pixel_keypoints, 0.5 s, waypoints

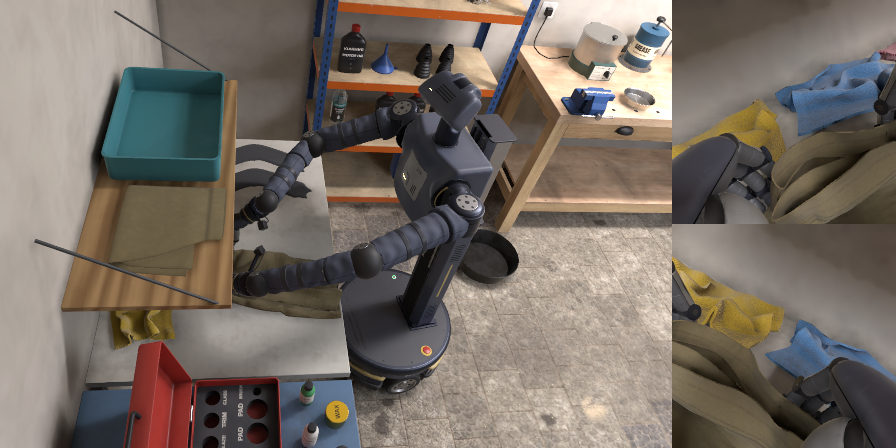R -373 82 1726, -32 81 48, -92 -14 -37, 28, tips 15 25 124, 22 68 126, 4 67 126, -13 68 122, -30 71 111. L -370 179 1638, -32 30 90, 93 30 23, 25, tips 17 -32 124, 21 -76 125, 3 -68 127, -13 -70 122, -27 -81 111. Base. Camera 2204, 13 -67 -73

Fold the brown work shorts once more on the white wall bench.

R390491499393538502371534497t499489500i499512499m500512499r501511499l502511498 L381573499388590501365580498t498514500i500500500m501491498r501494499l500501498
